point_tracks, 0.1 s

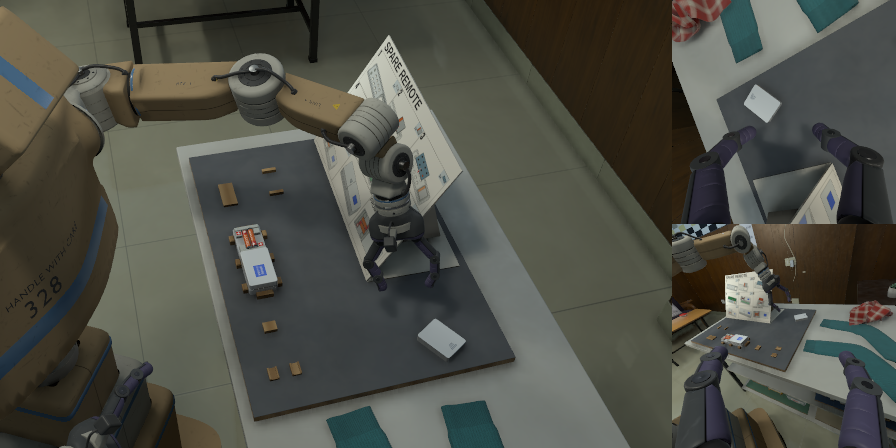R -212 250 1051, 65 -26 72, 64 70 -32, 126, tips 0 -74 146, 0 74 147. L 121 101 1395, 18 86 48, -98 9 20, 66, tips 0 42 146, 0 -41 147. Base. Camera 2006, 5 -69 -73
0: (95.0, 455.7, 0.964)
1: (142.6, 370.7, 1.074)
2: (206.3, 457.3, 1.027)
3: (0.000, -0.074, 0.146)
4: (0.000, 0.074, 0.147)
10: (394.9, 221.6, 1.338)
11: (380.3, 282.5, 1.404)
12: (429.0, 279.0, 1.387)
13: (0.000, 0.042, 0.146)
14: (0.000, -0.041, 0.147)
base: (0.000, 0.000, 0.000)

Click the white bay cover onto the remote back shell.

0: (95.1, 455.5, 0.964)
1: (142.7, 370.6, 1.074)
2: (206.4, 457.2, 1.027)
10: (398.2, 229.1, 1.347)
11: (392.4, 296.6, 1.394)
12: (439.4, 281.9, 1.392)
